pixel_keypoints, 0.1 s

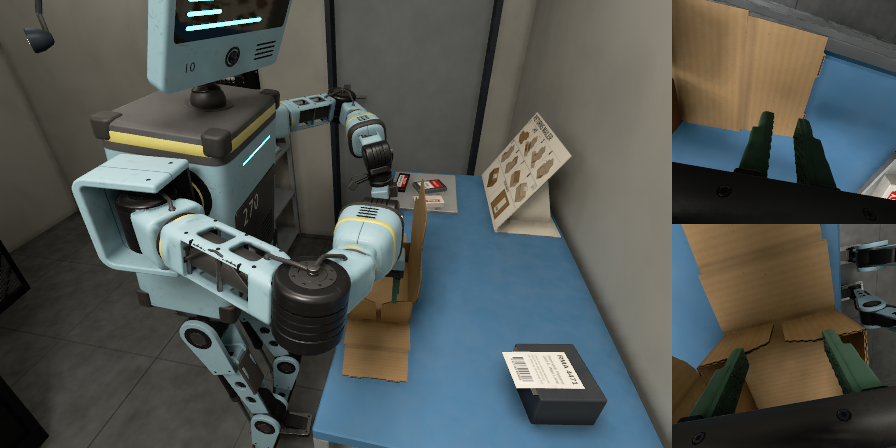R 91 160 845, 3 85 53, -99 -7 16, 69. L 153 -17 1147, 20 84 50, 18 -53 83, 20. Base. Camera 672, -4 -85 -53

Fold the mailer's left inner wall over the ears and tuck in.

R541545506560612505518605506 L549439539549484540548494541 B500500500
